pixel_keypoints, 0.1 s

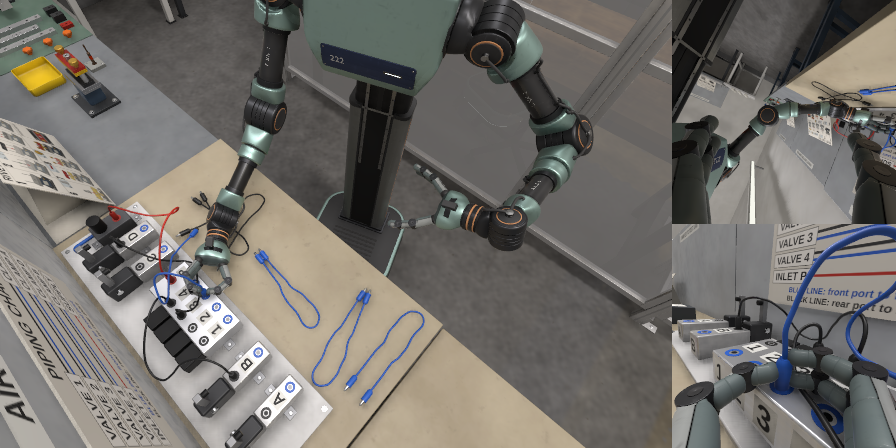R -333 178 915, -5 85 -53, -98 -14 -15, 6, tips 0 -13 128, 12 11 132, -12 10 132. L 171 -65 877, -76 -32 57, -46 88 -12, 126, tips 0 75 145, 12 -74 147, -12 -74 147. Base. Camera 1780, 2 -51 -86

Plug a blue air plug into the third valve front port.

R378542500370606500363604501t500517489i500483489m500481488 L615481499555499499582420499 B500500500
